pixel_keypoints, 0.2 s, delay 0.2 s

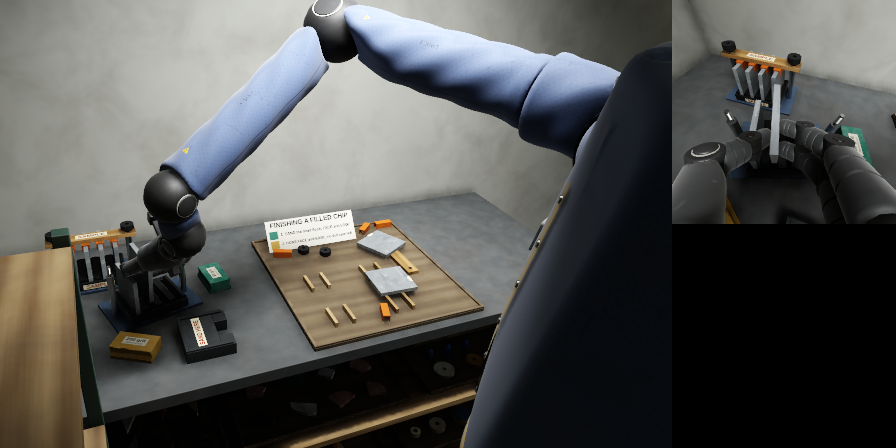R -401 90 1237, -49 25 83, 80 -26 55, 4, tips 0 -25 175, 15 1 175, -15 1 175. Camera 1654, 5 -88 -46

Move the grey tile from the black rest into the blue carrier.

R331554507313571507320567504t500524490i500483491m500483491
